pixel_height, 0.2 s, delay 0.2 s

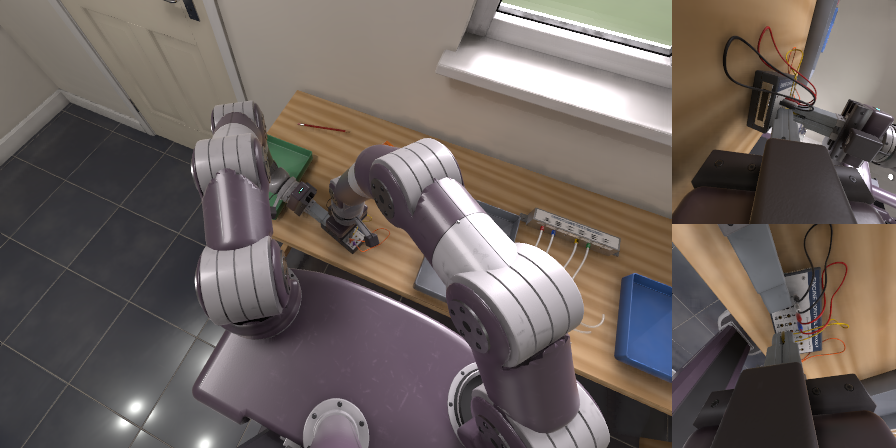R 25 791 351, 0 100 1, 68 -1 73, 5. L -17 802 393, 78 31 -54, 28 -95 -15, 0. Camera 845, 0 90 44, 100 0 0

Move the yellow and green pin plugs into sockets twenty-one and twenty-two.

R344234052500500500511 L328223034500500504500
